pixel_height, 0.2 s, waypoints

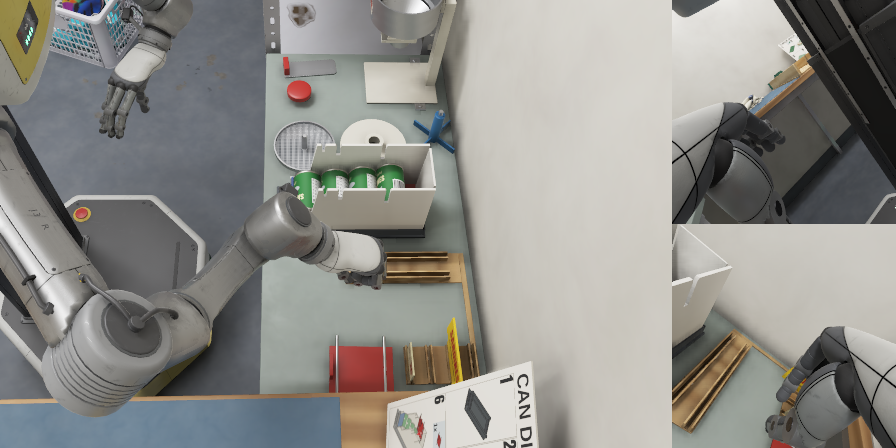R 94 1043 484, 11 99 -4, 99 -11 3, 8, tips 16 32 134, 17 65 135, 6 47 80, -11 44 71. L -363 1098 848, -17 89 -42, 33 45 83, 104, tips 9 10 133, 25 -112 135, 7 -113 135, -11 -113 131. Base. Camera 1188, 4 87 49, 100 -5 0

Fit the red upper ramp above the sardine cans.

R347313114502502503493t500508498i501493498m500500498r500500499 L124116090500500500500m500500500r500500500 B500500500
